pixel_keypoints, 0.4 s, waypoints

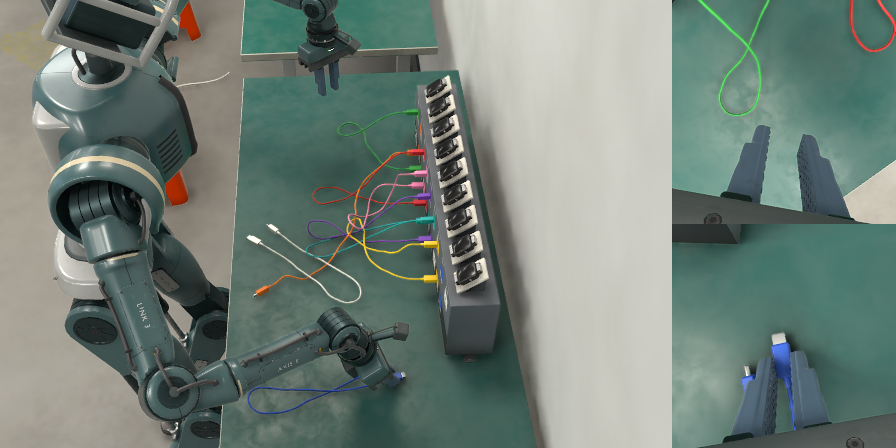R 101 281 1678, 47 49 74, 33 68 -66, 13. L -18 -308 2031, 8 74 67, -80 45 -40, 24. Base. Camera 1427, -2 -69 -72

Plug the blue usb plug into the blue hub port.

R508600466538640464541652468 L487225500 B500500500
